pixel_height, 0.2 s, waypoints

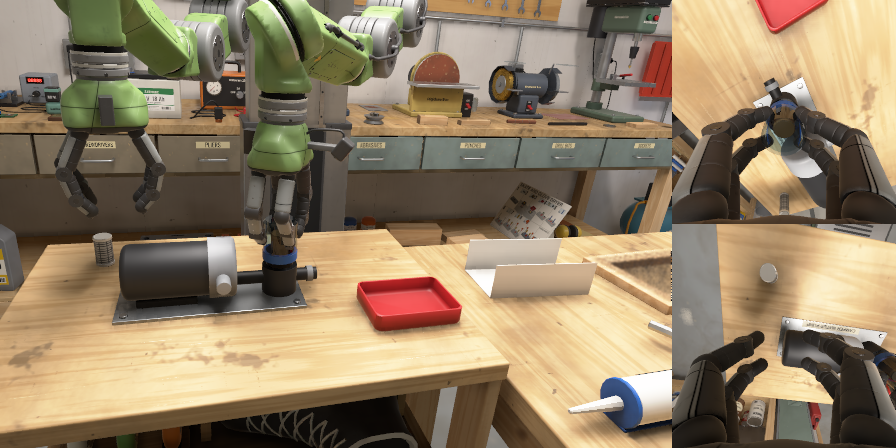R -266 218 583, 0 100 0, 90 0 43, 41, tips 18 -29 146, 18 28 147, -18 28 147, -18 -28 147. L -59 257 601, 0 100 1, -23 1 -97, 23, tips 20 19 145, 18 -20 145, -18 -20 145, -18 20 145. Base. Camera 348, 2 37 93, 100 -6 0

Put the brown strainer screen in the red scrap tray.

R115199130500500500501t500500500i500500500m500500500r500500500 L279231092500441499485t499469483i500545471m500544472r500456471 B500500500
